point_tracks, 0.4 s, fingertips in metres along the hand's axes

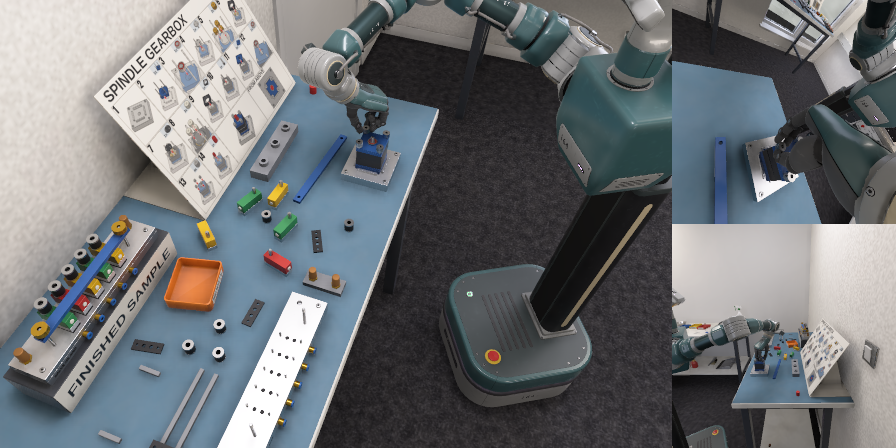R 64 -216 1191, 1 62 79, 89 -37 27, 9, tips 15 35 124, 24 58 125, 6 61 125, -10 40 66, -21 39 60. Base. Camera 915, 0 -61 -79
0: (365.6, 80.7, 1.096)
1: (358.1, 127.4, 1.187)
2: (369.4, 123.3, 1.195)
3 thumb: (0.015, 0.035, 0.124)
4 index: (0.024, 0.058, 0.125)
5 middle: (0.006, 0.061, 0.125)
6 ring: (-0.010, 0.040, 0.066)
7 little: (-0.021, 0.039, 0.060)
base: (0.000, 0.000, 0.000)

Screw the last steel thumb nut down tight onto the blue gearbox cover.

0: (365.2, 80.6, 1.096)
1: (359.2, 126.4, 1.188)
2: (367.7, 124.3, 1.192)
3 thumb: (0.016, 0.047, 0.120)
4 index: (0.023, 0.053, 0.123)
5 middle: (0.006, 0.054, 0.123)
6 ring: (-0.010, 0.040, 0.060)
7 little: (-0.020, 0.040, 0.055)
